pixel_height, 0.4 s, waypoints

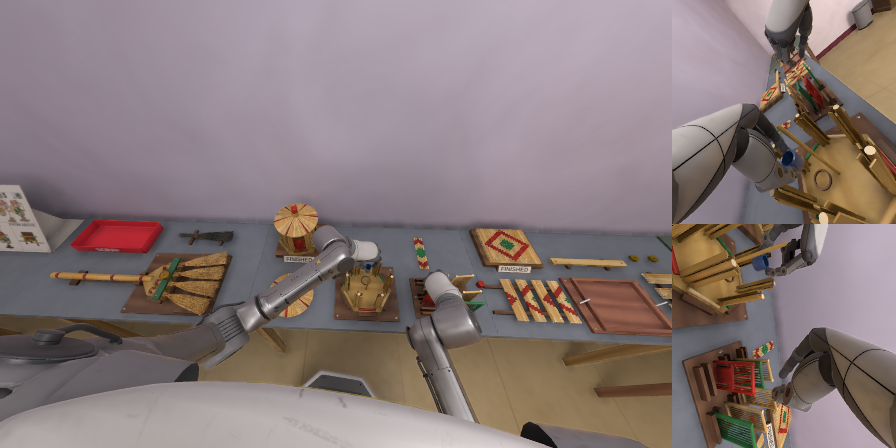R 331 662 276, 62 75 23, -35 0 94, 6, tips 16 34 134, 17 66 135, 7 47 80, -11 43 71. L 116 710 386, 14 98 13, -98 16 -12, 13, tips 15 -29 134, 16 -70 135, 7 -48 68, -11 -47 60. Base. Camera 856, 0 78 63, 100 0 0

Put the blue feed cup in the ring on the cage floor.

R441273157499531503501t500500500i500500500m500500500r500500499 L366273079500500500487t499488497i502512496m500500500r500500500 B500500500
